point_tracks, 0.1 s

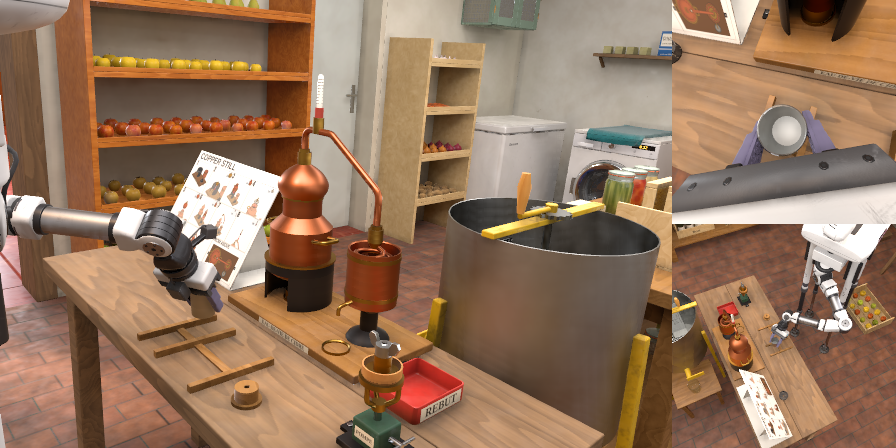R -263 157 1159, 17 63 76, 93 15 -34, 50. Base. Camera 567, 6 -96 -28
0: (181.4, 266.8, 1.068)
1: (189.0, 297.6, 1.171)
2: (218.8, 304.7, 1.147)
base: (0.000, 0.000, 0.000)

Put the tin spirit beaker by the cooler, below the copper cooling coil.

0: (204.0, 271.8, 1.051)
1: (215.4, 303.2, 1.153)
2: (241.9, 311.5, 1.124)
